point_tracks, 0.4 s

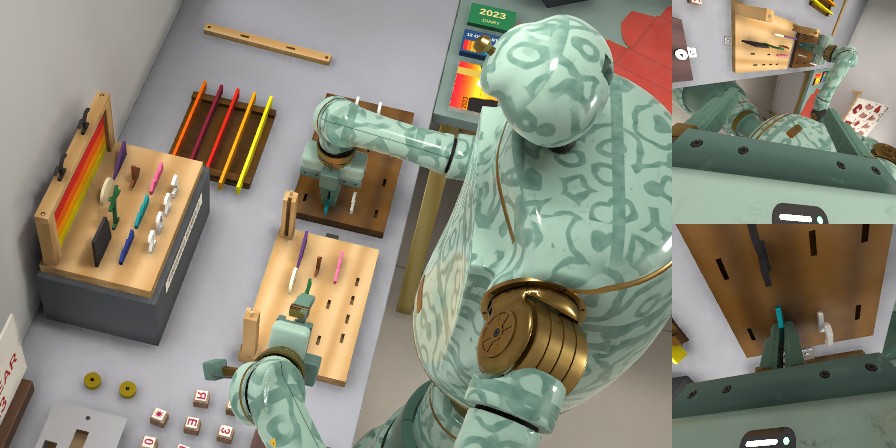R -12 -49 2063, -9 60 80, 97 24 -6, 4. L -54 161 1545, 13 -20 97, 22 -95 -23, 110. Base. Camera 1628, 9 -60 -80
0: (334.3, 154.3, 1.968)
1: (322.0, 194.9, 2.064)
2: (334.7, 197.9, 2.062)
10: (280.0, 368.4, 1.429)
11: (306.0, 295.9, 1.530)
12: (285.7, 382.9, 1.560)
base: (0.000, 0.000, 0.000)

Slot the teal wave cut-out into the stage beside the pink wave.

0: (336.3, 147.8, 1.947)
1: (324.8, 189.9, 2.042)
2: (335.7, 191.8, 2.042)
